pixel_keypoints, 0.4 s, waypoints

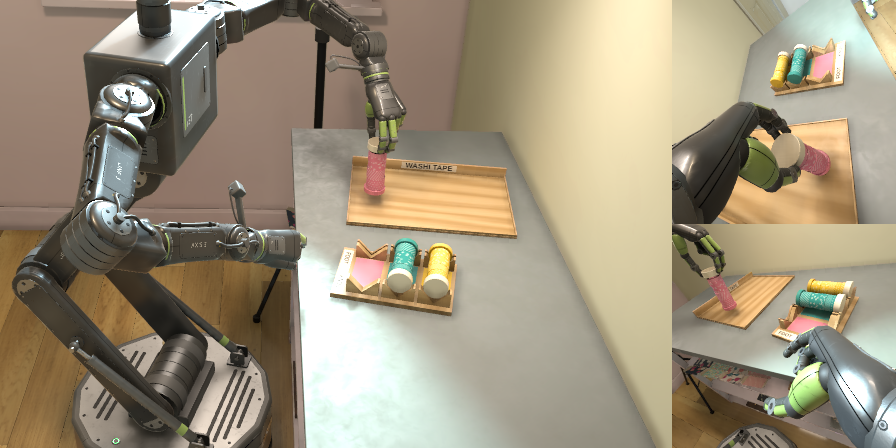R -115 45 1697, -11 15 98, 99 -2 12, 43, tips 15 7 125, 15 86 125, 6 44 74, -10 40 66, -22 39 60. L 98 -189 1925, -4 83 56, -42 -52 74, 43, tips 15 -18 124, 24 -76 125, 5 -77 125, -10 -42 56, -22 -42 51. Base. Camera 1081, 5 -83 -56

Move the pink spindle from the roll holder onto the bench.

R471510563461509563490512557t500499500m500500500r500500500l500500500 L510326456499393453515404464t503471492i498515497m500515496r500500500l501500500 B500500500
